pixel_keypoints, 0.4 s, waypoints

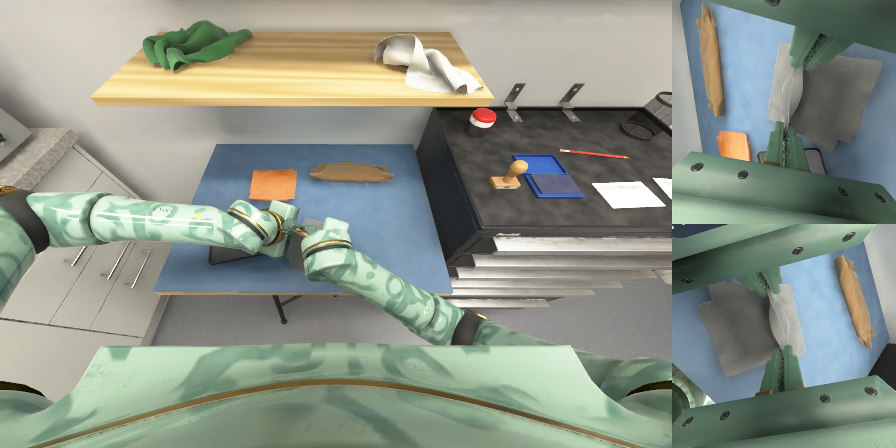R -13 41 551, -1 -4 100, 29 -96 -3, 4. L -97 14 570, 25 4 97, -29 96 4, 4. Base. Head 0 58. Camera 1383, 0 -53 -85

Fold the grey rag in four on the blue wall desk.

R489558512490545510492537510 L434530512457533510461515509 B500500500
